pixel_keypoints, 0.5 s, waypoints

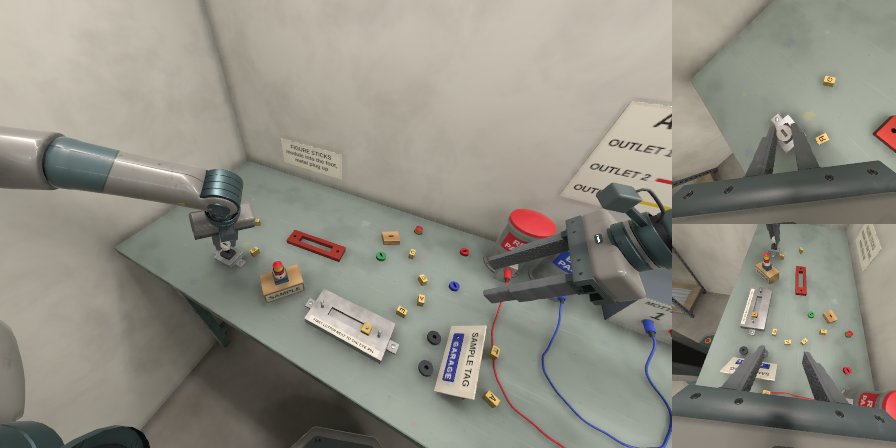R 285 96 453, -50 39 77, 49 -61 63, 69. L -302 53 693, -34 43 84, 86 -22 46, 26. Base. Head 8 44. Camera 1436, 0 -72 -70

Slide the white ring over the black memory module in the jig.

R741549499 L380501502392528496385531516 B500500500 E501500
